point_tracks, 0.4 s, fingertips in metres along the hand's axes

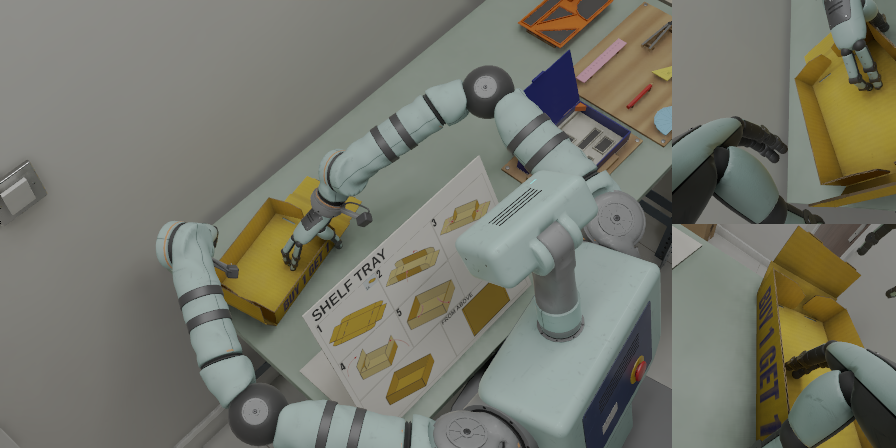R -38 59 1736, 18 59 79, -91 40 -9, 81, tips 13 -7 103, 18 90 104, 3 91 105. L -231 66 1614, -10 60 79, -11 79 -61, 66, tips 13 0 104, 17 -79 105, 3 -78 105. Base. Camera 2340, -6 -55 -83
0: (302.3, 216.6, 1.641)
1: (339.0, 243.1, 1.741)
2: (291.1, 264.1, 1.732)
3 thumb: (0.013, -0.007, 0.103)
4 index: (0.018, 0.090, 0.104)
5 middle: (0.003, 0.091, 0.105)
10: (204.6, 219.6, 1.519)
11: (200.6, 280.0, 1.588)
12: (210.1, 240.9, 1.640)
13 thumb: (0.013, 0.000, 0.104)
14 index: (0.017, -0.079, 0.105)
15 middle: (0.003, -0.078, 0.105)
base: (0.000, 0.000, 0.000)

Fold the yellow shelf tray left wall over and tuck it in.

0: (301.4, 220.3, 1.651)
1: (340.4, 245.2, 1.748)
2: (293.2, 267.3, 1.742)
3 thumb: (0.013, -0.007, 0.104)
5 middle: (0.003, 0.084, 0.107)
10: (196.1, 253.4, 1.472)
11: (188.6, 308.3, 1.550)
12: (210.7, 268.6, 1.595)
14 index: (0.018, -0.079, 0.105)
